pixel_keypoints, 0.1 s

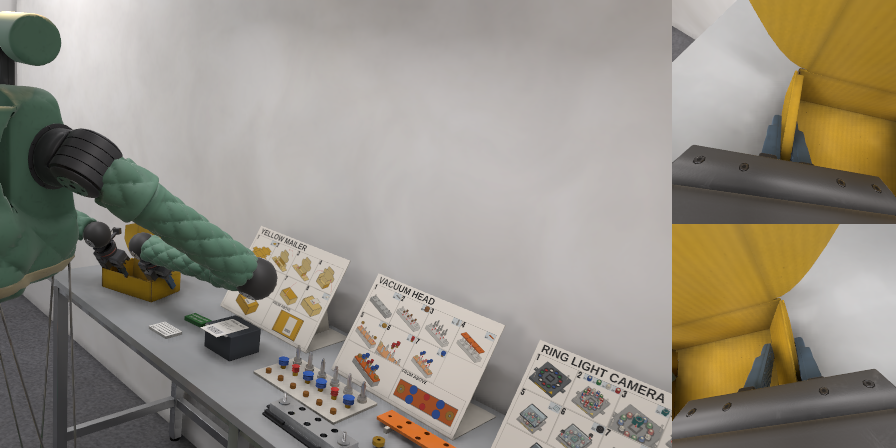R -577 205 2271, 19 64 74, 89 21 -41, 30. L -757 175 2353, 17 67 72, 89 21 -40, 9. Base. Camera 1704, 11 -96 -25

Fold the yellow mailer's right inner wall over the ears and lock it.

R319558500328588499338592500 L273543500289574502285573500 B500500500
